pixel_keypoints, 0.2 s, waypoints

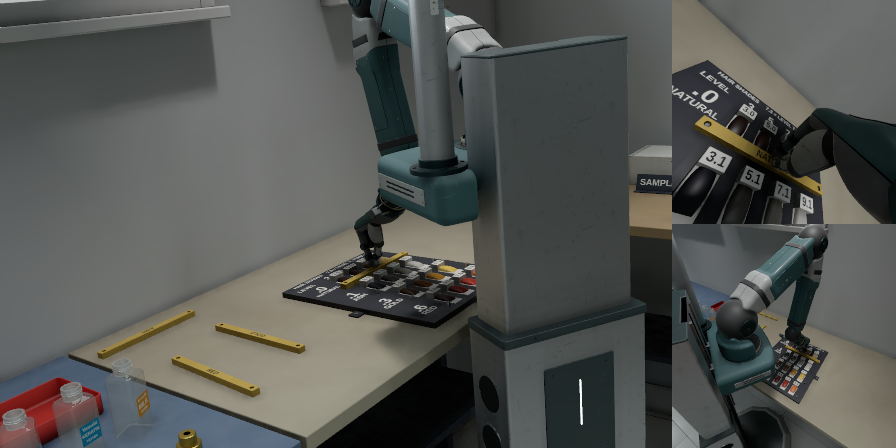R 83 80 1737, 12 95 30, -63 -16 76, 0, tips 14 42 124, 20 50 126, 6 45 64. Base. Camera 582, -11 -96 -26

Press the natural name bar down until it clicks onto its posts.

R529469496538548497532546497t502510497i499490496m500499501 B500500500
